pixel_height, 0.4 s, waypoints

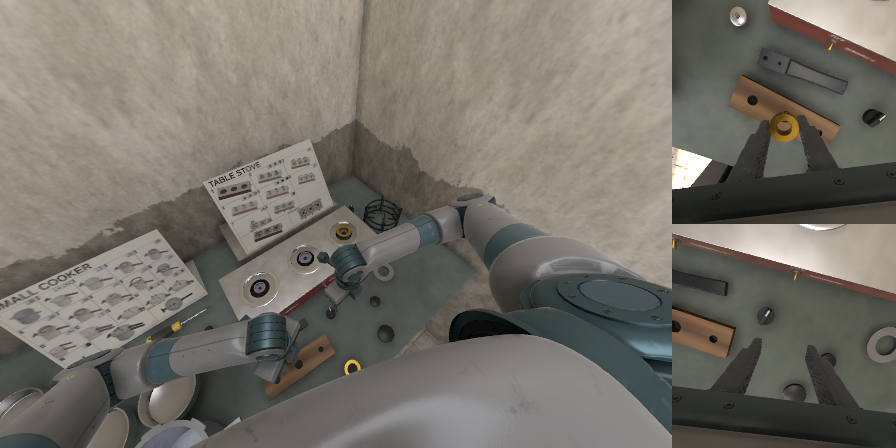R 31 730 258, 0 100 1, 72 -1 69, 65. L -132 736 97, 0 100 -1, 37 1 93, 41. Base. Camera 853, 0 78 62, 100 0 0

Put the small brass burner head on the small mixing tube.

R351357084500510500500 L264302135501500500490 B500500500
